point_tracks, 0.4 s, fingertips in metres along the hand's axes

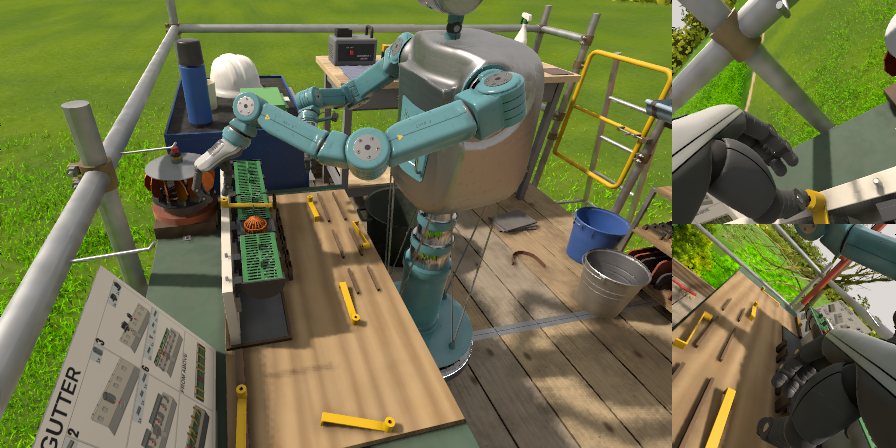R -77 -177 1223, -4 94 34, -1 34 -94, 33, tips 15 23 124, 24 71 125, 6 70 125. L -290 -74 954, -4 82 57, 84 -28 46, 25, tips 15 -27 124, 24 -67 125, 6 -67 125. Base. Camera 1456, 4 -82 -57
0: (310.7, 126.4, 1.182)
1: (310.7, 164.3, 1.248)
2: (309.5, 167.8, 1.198)
3 thumb: (0.015, 0.023, 0.124)
4 index: (0.024, 0.071, 0.125)
5 middle: (0.006, 0.070, 0.125)
10: (208.0, 146.2, 0.886)
11: (224.2, 190.2, 0.965)
12: (206.1, 194.7, 0.944)
13 thumb: (0.015, -0.027, 0.124)
14 index: (0.024, -0.067, 0.125)
15 middle: (0.006, -0.067, 0.125)
base: (0.000, 0.000, 0.000)

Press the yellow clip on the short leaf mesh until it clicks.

0: (310.7, 126.5, 1.182)
1: (310.7, 164.4, 1.248)
2: (309.5, 167.9, 1.198)
5 middle: (0.007, 0.071, 0.125)
10: (215.8, 144.8, 0.897)
11: (230.7, 189.0, 0.974)
12: (212.8, 193.2, 0.953)
14 index: (0.024, -0.067, 0.126)
